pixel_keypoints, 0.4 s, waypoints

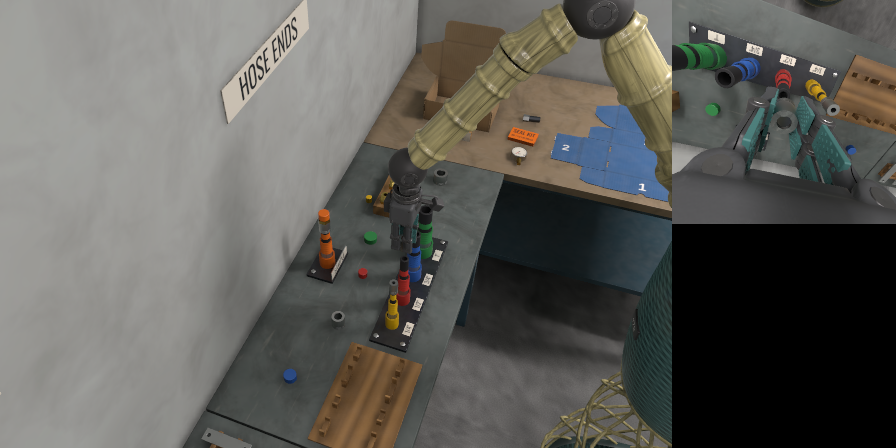R 165 38 1534, 4 70 72, -38 67 -63, 25. Base. Camera 1388, -4 -69 -72

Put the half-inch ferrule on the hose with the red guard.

R569479511568527506566536516 B500500500
